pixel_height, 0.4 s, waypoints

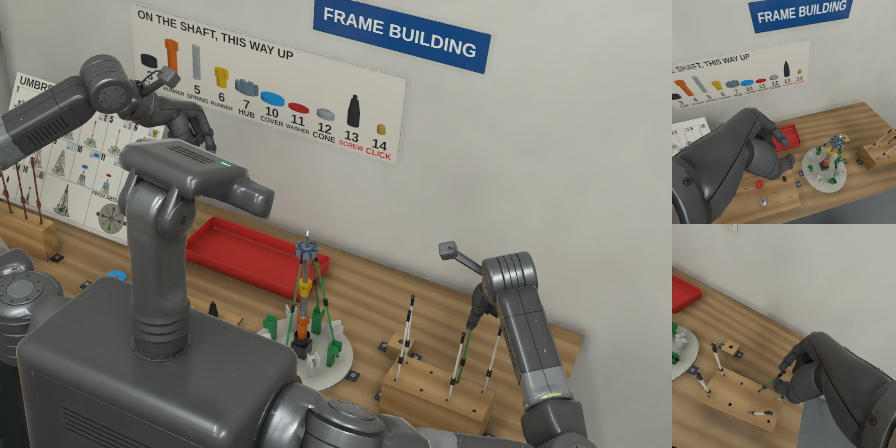R 301 1005 1111, -21 97 8, 44 2 90, 5, tips 15 32 124, 16 62 126, 6 43 74, -10 40 66, -22 39 59. L -172 806 1264, 47 86 -18, -36 0 -93, 5, tips 15 -32 124, 16 -61 126, 6 -43 74, -10 -40 66, -21 -39 59. Base. Camera 1247, 4 59 80, 100 -6 0

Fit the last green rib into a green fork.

R473318240500500500496t500503500i500496500m500500500r499500500l500500500 L205157441500500500501t500500500i500499500m500500500r500500500l500500500 B500500500
